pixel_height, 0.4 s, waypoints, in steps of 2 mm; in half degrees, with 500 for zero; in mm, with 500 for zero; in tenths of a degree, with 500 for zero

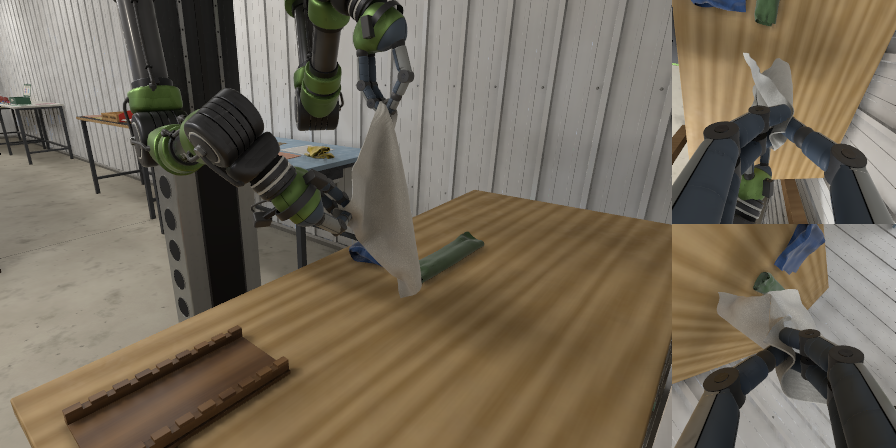R 9 213 641, 56 47 68, -34 -62 70, 0, tips 0 -2 145, 12 4 147, -12 4 147. L 86 52 720, 14 98 -14, 80 -20 -57, 0, tips 0 4 145, 12 -3 146, -12 -6 148. Base. Camera 1279, 0 34 94, 100 1 0

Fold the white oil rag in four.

R326206541473487504500t500530479i500473485m500476486 L382114605497500504501t500469478i500523487m500527483 B500499500
